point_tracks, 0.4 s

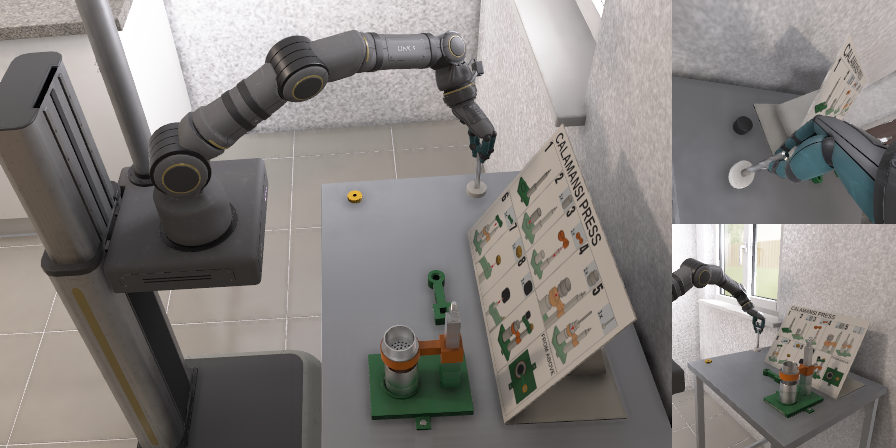R 281 -135 1441, 7 70 71, 51 59 -63, 1, tips 13 30 105, 14 49 106, 5 37 57. Base. Camera 1896, -8 -70 -71
0: (482.4, 104.5, 1.356)
1: (474.8, 151.4, 1.447)
2: (481.4, 157.0, 1.434)
3: (0.013, 0.030, 0.105)
4: (0.014, 0.049, 0.106)
5: (0.005, 0.037, 0.057)
base: (0.000, 0.000, 0.000)

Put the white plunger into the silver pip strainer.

0: (471.8, 103.3, 1.253)
1: (465.0, 153.9, 1.345)
2: (471.1, 160.0, 1.332)
3: (0.014, 0.040, 0.102)
4: (0.015, 0.039, 0.102)
5: (0.005, 0.037, 0.055)
